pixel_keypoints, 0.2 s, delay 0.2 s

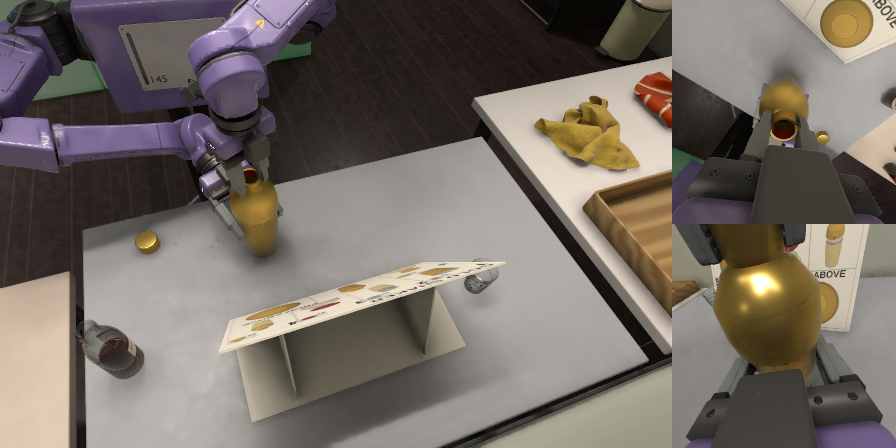R -145 -6 779, 62 78 -13, -75 53 -40, 76. L -141 -75 683, -4 56 83, -71 57 -42, 35. Base. Camera 738, 4 -56 -83

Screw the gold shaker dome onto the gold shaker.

R385421500441476498403512503 L402350505409438515418428494 B500500500
